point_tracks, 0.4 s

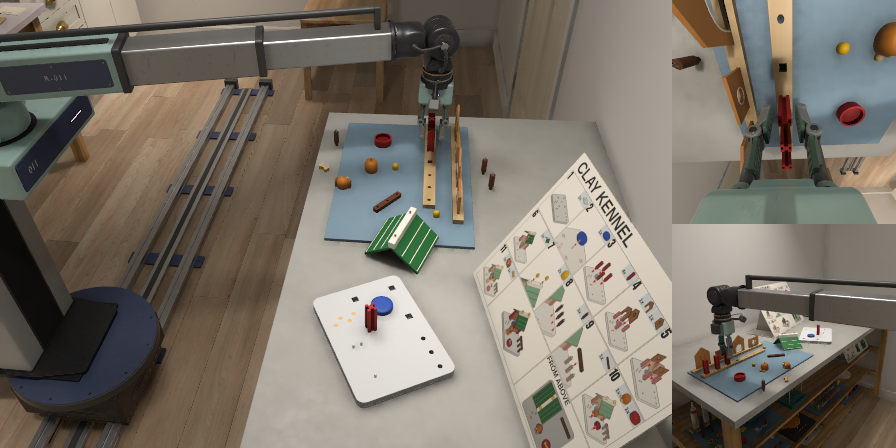R 221 -212 1380, 3 75 66, -99 -6 12, 30. Camera 826, -4 -75 -66
0: (435.2, 83.7, 1.301)
1: (442.0, 131.4, 1.377)
2: (420.3, 130.4, 1.383)

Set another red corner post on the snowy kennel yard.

0: (435.2, 83.6, 1.301)
1: (437.6, 131.1, 1.378)
2: (424.6, 130.5, 1.382)
